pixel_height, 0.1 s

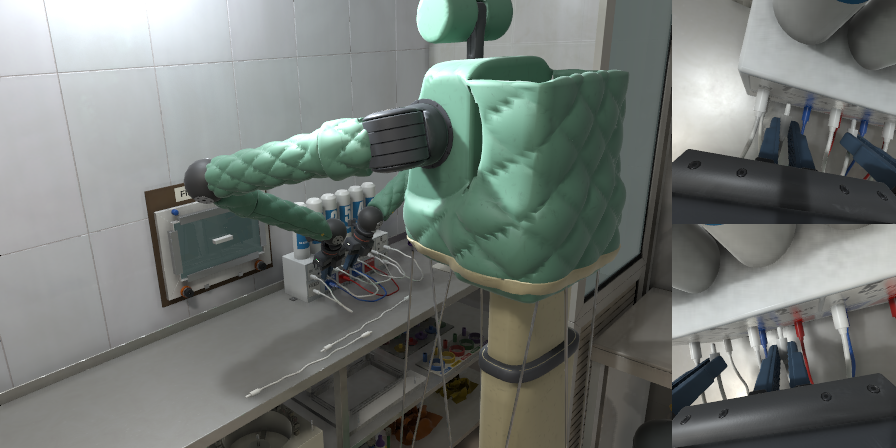R 12 775 1867, -40 90 18, 71 17 68, 12. L -68 775 1790, -17 90 40, 71 -17 68, 12. Base. Camera 880, -1 31 95, 100 4 0

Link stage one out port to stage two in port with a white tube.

R347264105500500500488 L325274105500500500488 B500500500
